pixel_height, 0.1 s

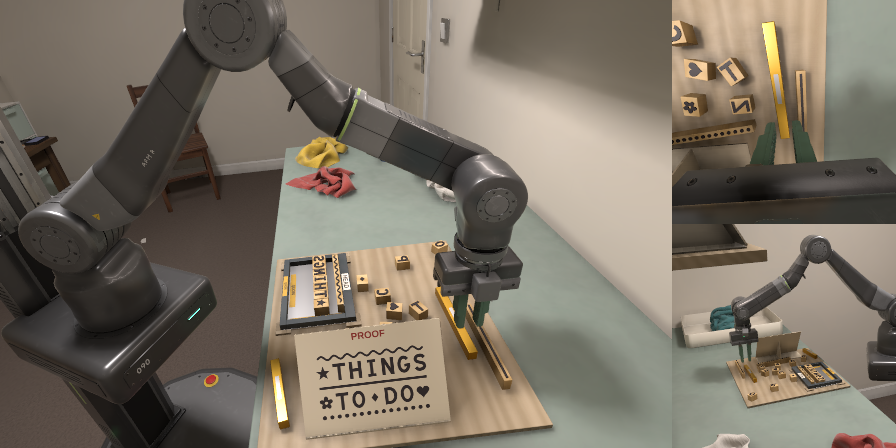R 173 451 414, 0 100 0, 100 0 7, 20. Base. Camera 519, -5 53 85, 100 9 0

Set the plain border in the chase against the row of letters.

R485323061500500499500 B500500500
